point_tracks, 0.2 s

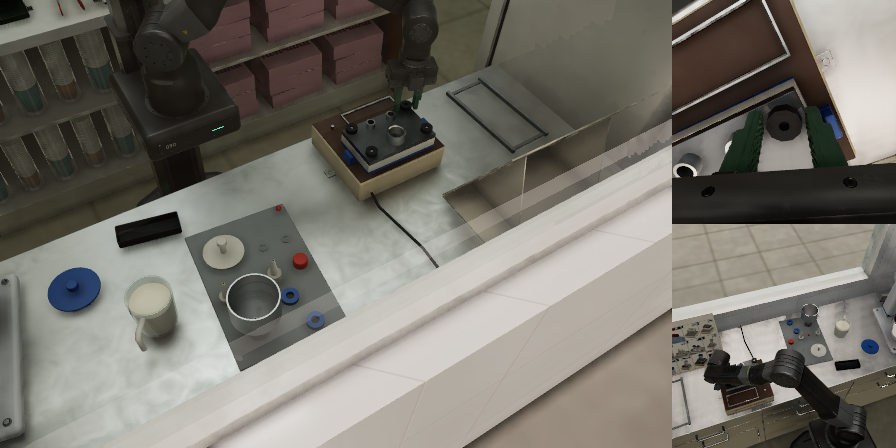R 170 -292 1442, -4 61 79, 98 -11 14, 35. Base. Camera 1099, 3 -60 -80
0: (412.1, 62.5, 1.347)
1: (394.1, 104.0, 1.438)
2: (415.9, 102.1, 1.446)
base: (0.000, 0.000, 0.000)

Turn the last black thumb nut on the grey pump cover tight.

0: (412.1, 62.2, 1.347)
1: (396.8, 107.3, 1.431)
2: (413.2, 98.4, 1.454)
